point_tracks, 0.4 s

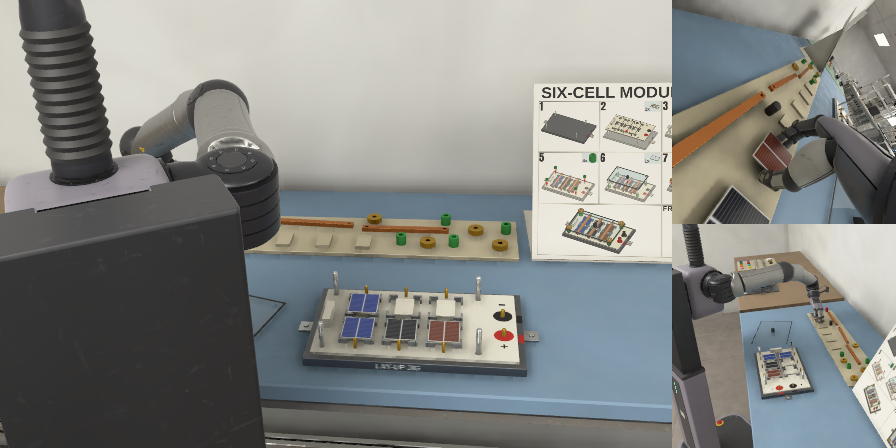R -231 16 1489, 8 89 44, 99 0 -17, 42, tips 12 12 105, 20 66 106, 5 66 106, -8 34 55. Base. Camera 694, -5 -89 -45
0: (199.3, 171.5, 1.436)
1: (193.0, 231.7, 1.494)
2: (225.2, 231.9, 1.484)
3: (0.012, 0.012, 0.105)
4: (0.020, 0.066, 0.106)
5: (0.005, 0.066, 0.106)
6: (-0.008, 0.034, 0.055)
base: (0.000, 0.000, 0.000)

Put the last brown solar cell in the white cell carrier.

0: (199.2, 171.5, 1.436)
1: (196.9, 231.8, 1.493)
2: (221.2, 231.9, 1.485)
3: (0.013, 0.017, 0.104)
4: (0.019, 0.065, 0.106)
5: (0.005, 0.063, 0.105)
6: (-0.008, 0.034, 0.053)
base: (0.000, 0.000, 0.001)
